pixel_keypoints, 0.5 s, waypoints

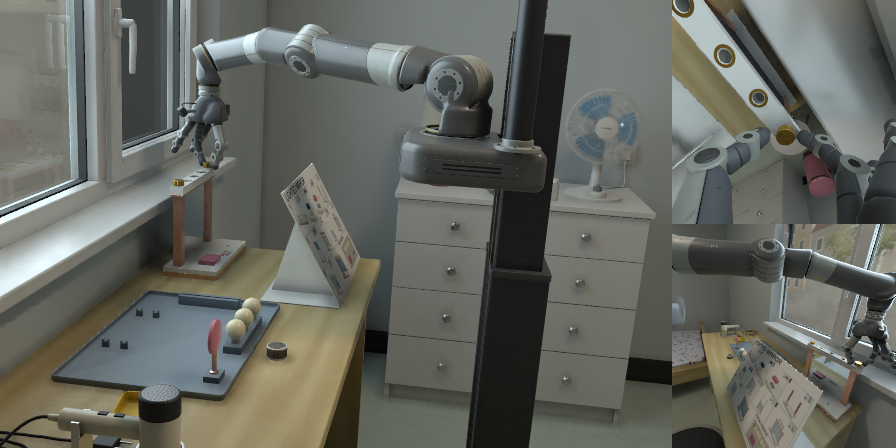R -355 -180 2223, -6 97 25, -69 -22 69, 36, tips 0 -31 175, 30 124 157, 0 28 178, -30 123 159. Base. Camera 653, 5 -97 -25

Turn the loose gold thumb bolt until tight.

R373338500384403511361403488t500500500i500499501m500499500r500502498 B500500500
